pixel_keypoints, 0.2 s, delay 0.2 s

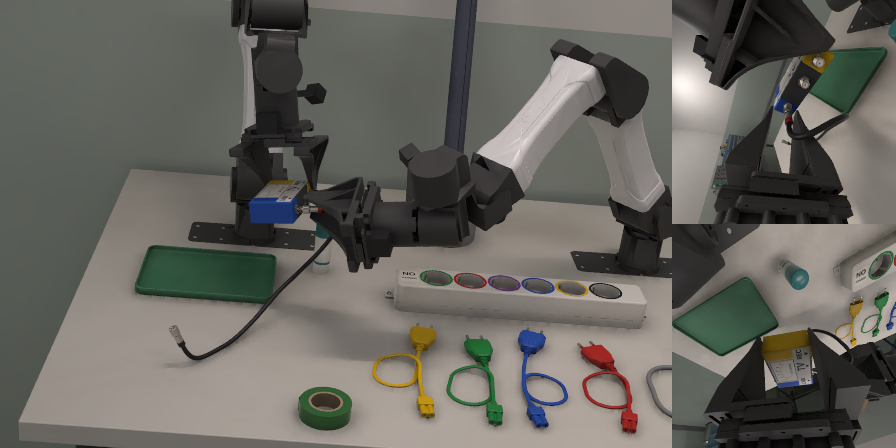R -61 -56 1557, 6 97 23, 97 0 -26, 60. L -25 -24 1465, -97 1 26, 17 80 57, 28. Camera 762, 8 -90 -42

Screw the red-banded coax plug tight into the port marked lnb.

R449311500431439499480438501 L569468500483491499477450501
